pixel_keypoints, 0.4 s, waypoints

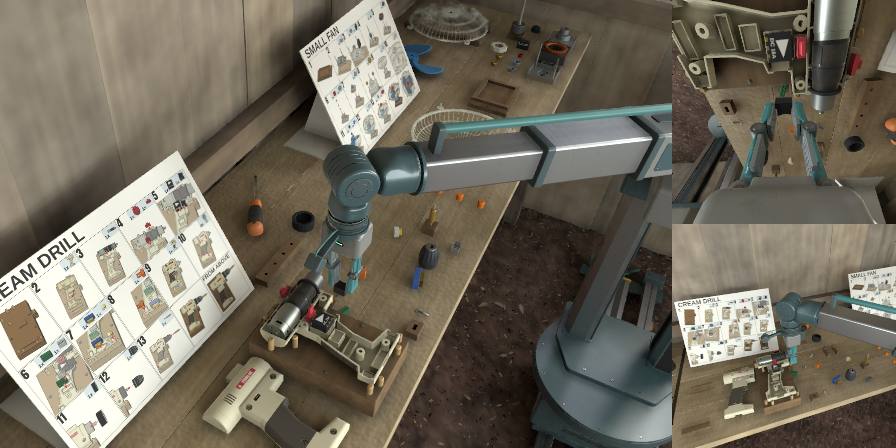R 12 96 1098, -4 73 68, -87 -37 34, 21. Base. Camera 920, 5 -74 -67

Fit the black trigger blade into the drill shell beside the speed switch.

R499531474501610479491603472 B500500500
